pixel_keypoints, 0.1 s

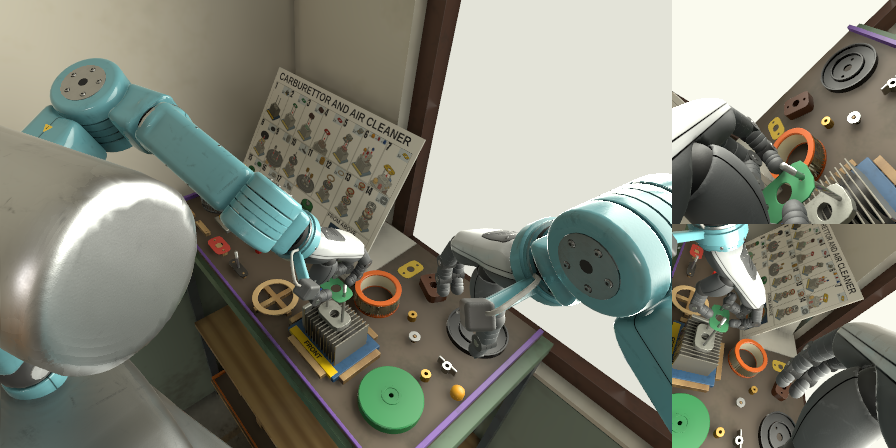R 134 95 448, -4 77 64, -16 -64 75, 64, tips 15 8 124, 21 86 126, 4 86 125. L 2 102 636, -4 76 65, -78 39 -49, 16, tips 17 -25 107, 18 -67 108, 6 -44 65. Base. Camera 620, 4 -77 -64

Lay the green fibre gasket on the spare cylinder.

R656504500642685496610586504t500500500i500500500m500500500 L503532526494621529504611517t501498499i500504499m500500501 B500500500
